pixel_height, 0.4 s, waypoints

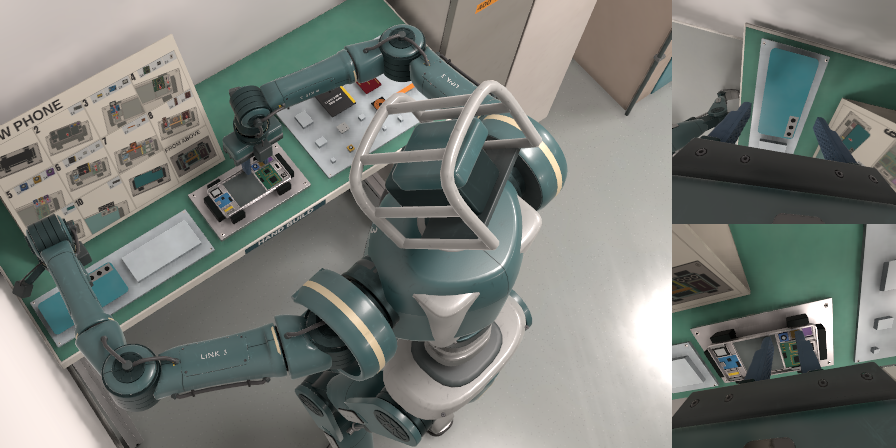R -103 1681 963, 1 100 1, 80 -1 60, 31. L -423 1648 678, 0 100 0, -59 0 80, 88. Base. Camera 1725, 3 90 44, 100 -4 0

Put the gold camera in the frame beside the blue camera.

R254160051
